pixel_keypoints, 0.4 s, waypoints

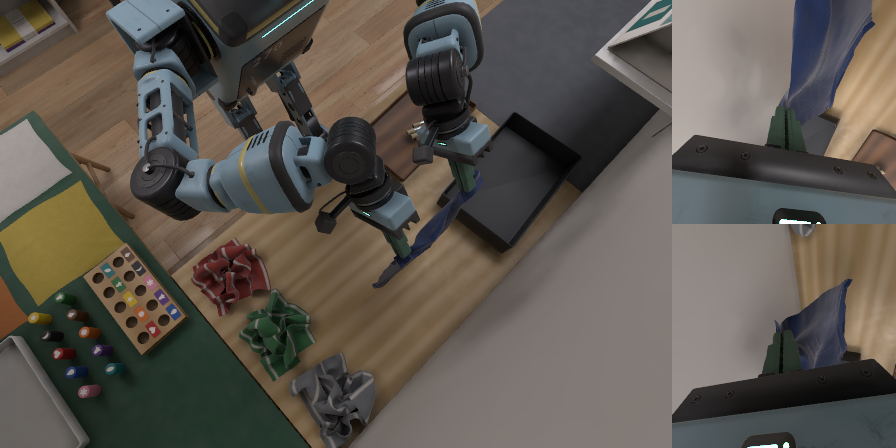R 110 41 658, 43 68 60, -55 -33 77, 2. L 233 -73 701, 42 67 61, -56 -34 76, 2. Base. Camera 1004, 0 -33 -94

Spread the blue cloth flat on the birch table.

R537458500567537503560532497 L612355500624436497632439503
